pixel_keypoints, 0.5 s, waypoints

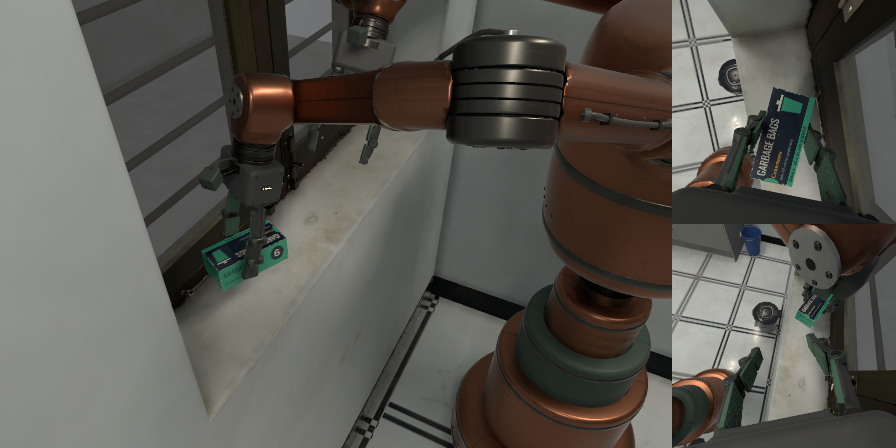R 6 -131 888, -25 96 14, -97 -24 -9, 78. L -159 51 868, -20 84 51, -61 -52 61, 59. Camera 718, -1 -76 -65

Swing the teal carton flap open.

R511373533493479484453439545 L412451500393526498415562502
